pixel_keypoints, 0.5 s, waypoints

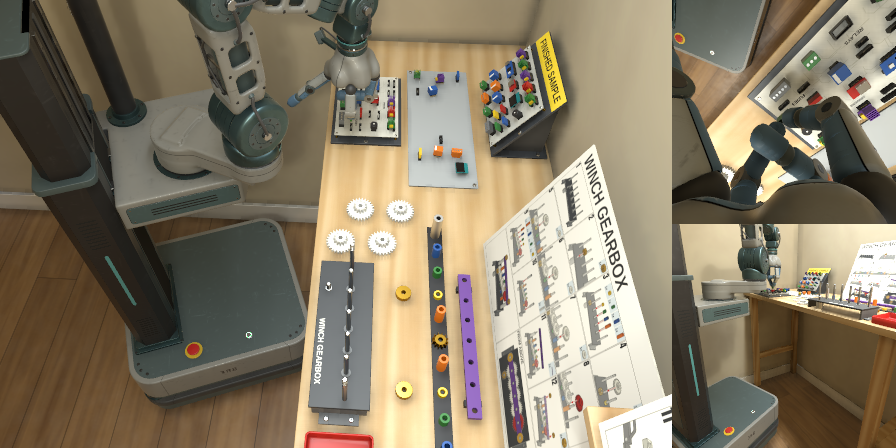R 33 -244 1240, 1 60 80, 100 5 -5, 84, tips 0 -126 136, 10 0 153, 0 -23 110, -11 0 153. Base. Camera 1725, -1 -59 -81

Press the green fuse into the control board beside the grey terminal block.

R515268508490334507539336508t500500500i486500491m500500500r514500491 B500500500
